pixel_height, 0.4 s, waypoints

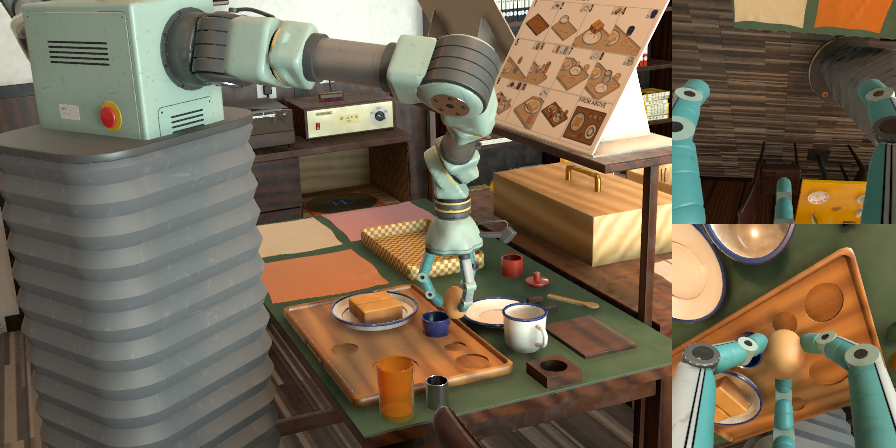R 166 601 1455, 0 100 0, -65 0 -76, 35, tips 0 -26 146, 22 13 146, -22 12 146. L -403 219 2016, 0 100 0, 79 0 -61, 142, tips 0 82 147, 71 -41 147, -71 -41 147. Base. Camera 702, -2 30 95, 100 6 0

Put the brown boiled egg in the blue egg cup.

R438288100500500500485t500505498i495496498m504497498 L156052484 B500500500
